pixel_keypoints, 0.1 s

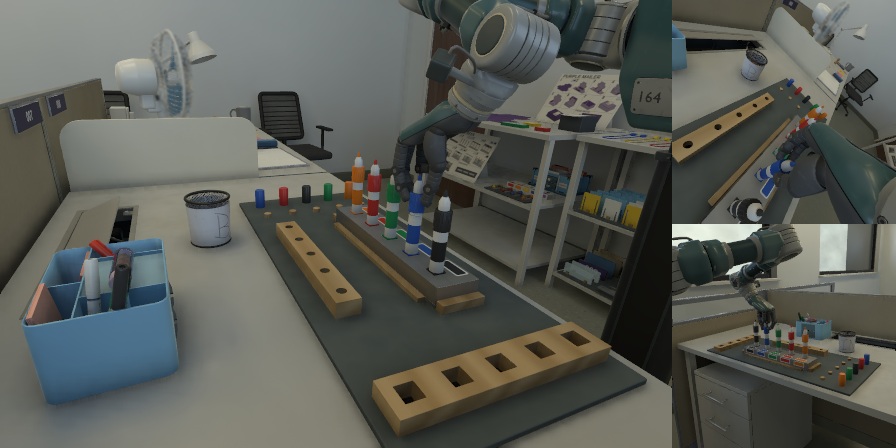R 121 -43 579, -3 95 32, -61 -27 75, 15, tips 13 34 125, 23 63 124, 3 64 123, -10 40 66, -21 39 59. Base. Camera 304, 3 -93 -36

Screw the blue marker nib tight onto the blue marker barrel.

R590331500583460509578454496t501515496i499495499m500492497r500500499l500500500 B500500500
